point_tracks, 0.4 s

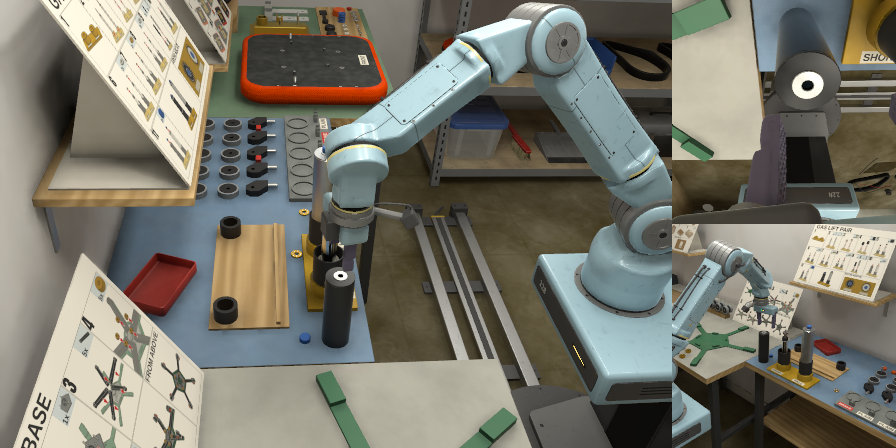R 18 60 1020, -6 80 59, -30 -58 76, 62. Camera 848, 6 -80 -59
0: (351.5, 198.3, 0.949)
1: (354.3, 276.9, 0.989)
2: (338.3, 244.7, 1.051)

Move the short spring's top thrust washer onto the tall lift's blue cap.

0: (343.3, 148.2, 0.985)
1: (343.5, 220.9, 1.036)
2: (333.8, 202.6, 1.076)
